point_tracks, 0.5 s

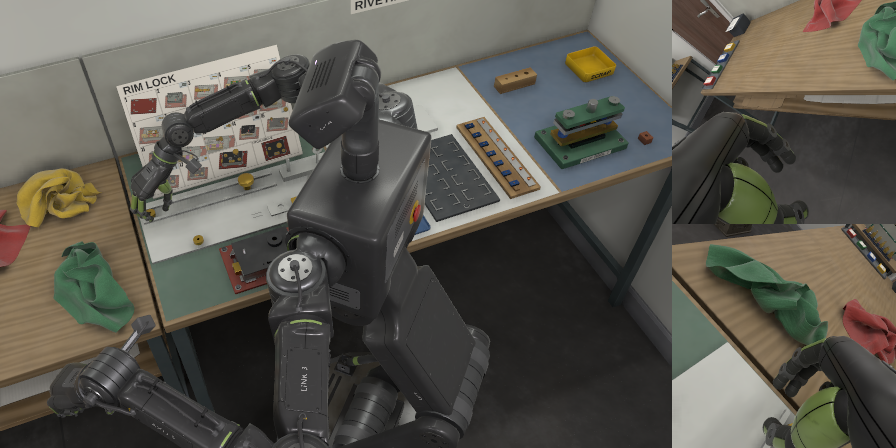R -436 -32 1708, 2 65 76, -80 47 -38, 29, tips 16 27 123, 23 71 125, 6 71 124, -10 40 65, -21 39 59. L -400 297 1162, 2 64 77, 92 29 -27, 36, tips 15 -21 125, 24 -72 126, 6 -72 126, -10 -40 66, -22 -39 60. Base. Camera 2169, -2 -65 -76
0: (145.8, 175.5, 1.616)
1: (165.7, 205.2, 1.717)
2: (147.7, 214.4, 1.699)
3: (0.016, 0.027, 0.123)
4: (0.023, 0.071, 0.125)
5: (0.006, 0.071, 0.124)
6: (-0.010, 0.040, 0.065)
7: (-0.021, 0.039, 0.059)
10: (72.1, 366.5, 1.070)
11: (108.7, 407.5, 1.154)
12: (80.6, 395.3, 1.170)
13: (0.015, -0.021, 0.125)
14: (0.024, -0.072, 0.126)
15: (0.006, -0.072, 0.126)
16: (-0.010, -0.040, 0.066)
17: (-0.022, -0.039, 0.060)
base: (0.000, 0.000, 0.000)

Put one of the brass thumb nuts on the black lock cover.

0: (134.7, 168.2, 1.661)
1: (157.1, 198.7, 1.759)
2: (134.8, 205.3, 1.746)
3: (0.015, 0.021, 0.124)
4: (0.023, 0.073, 0.126)
5: (0.006, 0.073, 0.126)
7: (-0.021, 0.040, 0.059)
10: (72.1, 366.6, 1.070)
11: (108.7, 407.5, 1.154)
12: (80.6, 395.4, 1.169)
16: (-0.010, -0.040, 0.065)
17: (-0.021, -0.039, 0.059)
